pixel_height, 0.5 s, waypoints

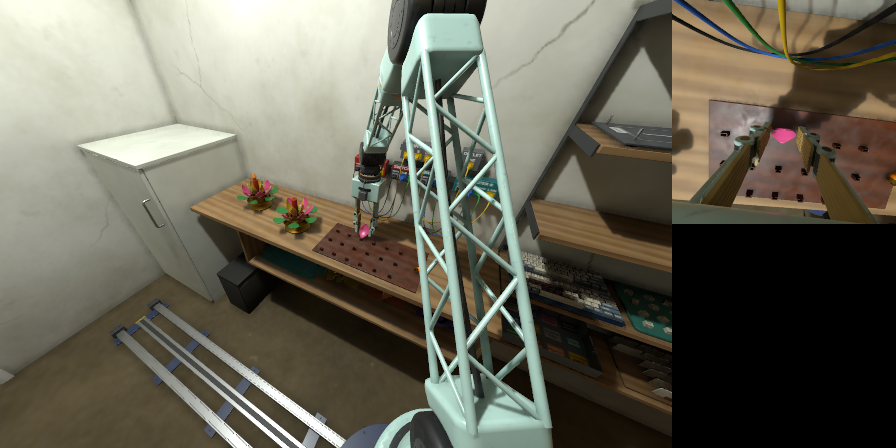R 129 624 802, -1 100 -5, 86 -2 -51, 52. Base. Head -20 37. Camera 682, 0 60 80, 100 0 0

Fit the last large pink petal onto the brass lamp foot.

R364228058500500500484 B500500500
